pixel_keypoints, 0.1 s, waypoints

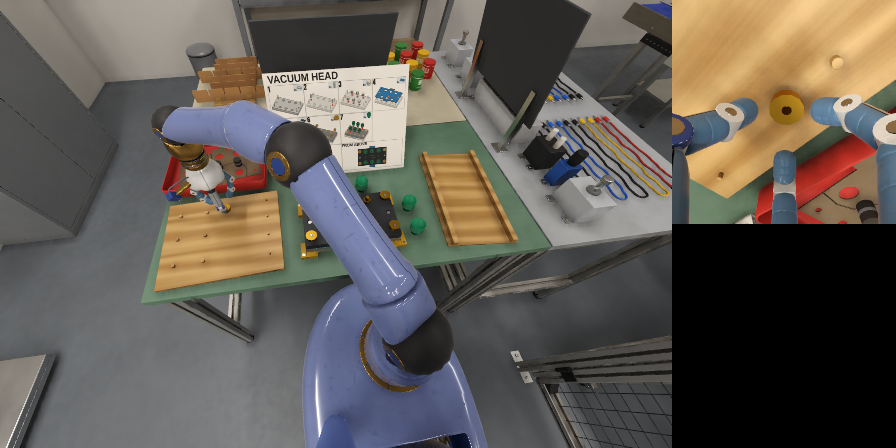R -328 -66 726, 0 53 85, -46 -75 47, 43, tips 0 -29 147, 26 15 146, -25 15 147. Base. Head -9 57. Camera 636, 0 -54 -84

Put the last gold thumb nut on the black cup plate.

R369427527389483521384456526i500500500m500501500 B500500500 E500499
